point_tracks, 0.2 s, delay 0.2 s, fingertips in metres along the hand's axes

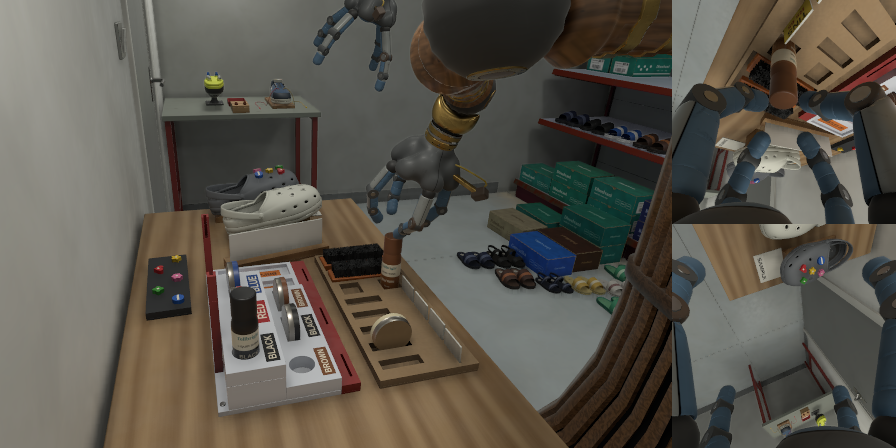R 30 -397 1190, -40 76 51, -67 -62 41, 195, tips 0 -110 179, 109 0 179, 0 109 179, -109 0 179. L 117 -10 945, -34 74 58, 9 65 -76, 52, tips 0 36 178, 36 0 179, 1 -36 179, -36 0 179. Camera 531, 3 -91 -40
0: (368.7, 12.4, 1.129)
1: (378.4, 82.9, 1.146)
2: (318.5, 39.9, 1.234)
3 thumb: (0.000, -0.110, 0.179)
4 index: (0.109, 0.000, 0.179)
5 middle: (0.000, 0.109, 0.179)
6 ring: (-0.109, 0.000, 0.179)
10: (423.0, 168.3, 0.875)
11: (399.0, 230.0, 0.918)
12: (392.0, 206.3, 0.973)
13 thumb: (0.000, 0.036, 0.178)
14 index: (0.036, 0.000, 0.179)
15 middle: (0.001, -0.036, 0.179)
16 ring: (-0.036, 0.000, 0.179)

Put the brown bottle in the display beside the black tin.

0: (368.7, 12.5, 1.129)
1: (378.4, 82.9, 1.147)
2: (318.5, 39.9, 1.234)
10: (422.8, 176.8, 0.881)
11: (399.0, 237.8, 0.924)
12: (392.3, 213.7, 0.979)
13 thumb: (0.000, 0.035, 0.178)
14 index: (0.036, 0.000, 0.178)
